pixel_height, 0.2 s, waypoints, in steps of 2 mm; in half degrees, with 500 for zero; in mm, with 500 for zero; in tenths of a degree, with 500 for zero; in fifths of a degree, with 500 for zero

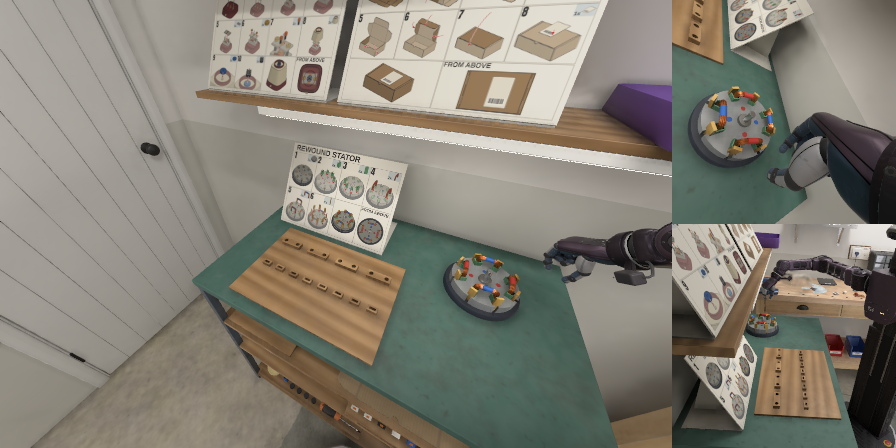R 489 396 315, 13 99 3, -29 1 96, 13, tips 12 21 105, 13 58 105, 5 36 62, -8 34 55, -18 33 50. Base. Head -7 39. Camera 1419, 0 63 77, 100 0 0

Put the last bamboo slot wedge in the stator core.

R581282515499534510499t500500500i500500500m500500500r500500500l500500499 B500500500 E501501
